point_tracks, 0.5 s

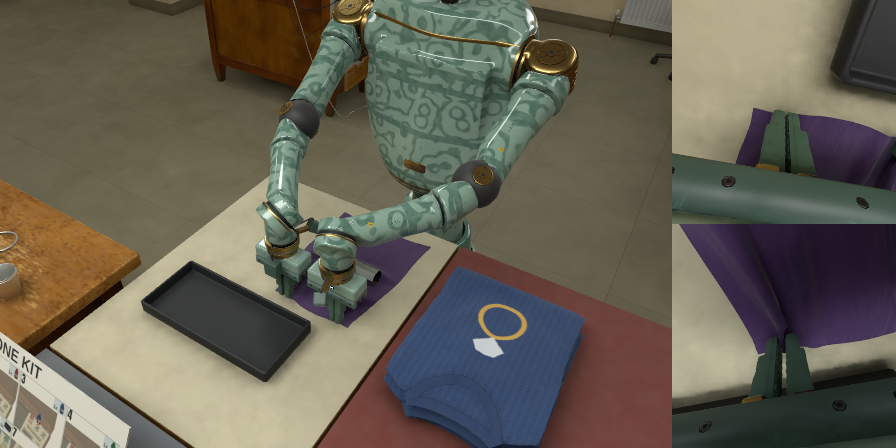R -107 142 1213, 0 77 64, 83 36 -43, 6. L 2 188 1158, 0 77 64, -83 -35 43, 2. Base. Camera 898, 0 -77 -64
0: (281.9, 247.8, 1.136)
1: (280.6, 286.6, 1.219)
2: (290.2, 291.5, 1.208)
10: (336.0, 272.8, 1.082)
11: (331.4, 312.4, 1.162)
12: (340.2, 316.9, 1.153)
base: (0.000, 0.000, 0.000)

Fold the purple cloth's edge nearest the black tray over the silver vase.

0: (302.0, 204.7, 1.140)
1: (296.5, 248.7, 1.216)
2: (305.7, 253.2, 1.206)
10: (357.4, 228.9, 1.088)
11: (347.6, 274.2, 1.162)
12: (357.2, 278.8, 1.152)
